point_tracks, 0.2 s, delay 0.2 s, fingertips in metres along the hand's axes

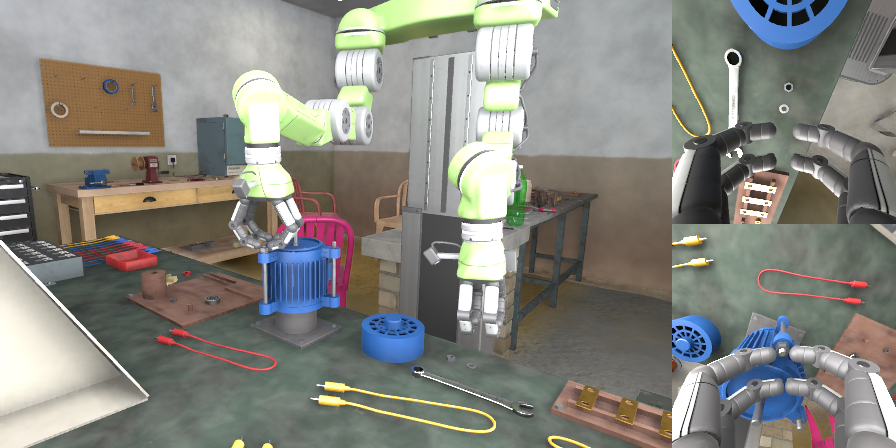R -120 41 776, 2 96 27, -95 -6 29, 13, tips 18 -15 131, 18 14 132, -18 8 129, -18 -8 129. L 235 172 690, 7 99 14, 46 -15 87, 16, tips 18 16 130, 18 -16 131, -18 -15 130, -18 15 131. Base. Camera 356, 1 -98 -18
0: (263.8, 179.7, 0.743)
1: (276.3, 246.9, 0.771)
2: (259.7, 245.5, 0.781)
3 thumb: (0.018, -0.015, 0.131)
4 index: (0.018, 0.014, 0.132)
5 middle: (-0.018, 0.008, 0.129)
6 ring: (-0.018, -0.008, 0.129)
10: (481.4, 257.4, 0.674)
11: (484.6, 327.2, 0.706)
12: (480.9, 335.5, 0.675)
13 thumb: (0.018, 0.016, 0.130)
14 index: (0.018, -0.016, 0.131)
15 middle: (-0.018, -0.015, 0.130)
16 ring: (-0.018, 0.015, 0.131)
base: (0.000, 0.000, 0.000)

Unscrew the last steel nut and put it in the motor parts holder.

0: (266.2, 179.7, 0.739)
1: (275.5, 250.0, 0.748)
2: (271.5, 245.3, 0.781)
3 thumb: (0.018, -0.015, 0.130)
4 index: (0.018, 0.015, 0.131)
5 middle: (-0.018, 0.014, 0.130)
6 ring: (-0.018, -0.014, 0.130)
10: (474.0, 194.4, 0.652)
11: (482.0, 270.8, 0.676)
12: (467.5, 274.8, 0.655)
13 thumb: (0.018, 0.015, 0.131)
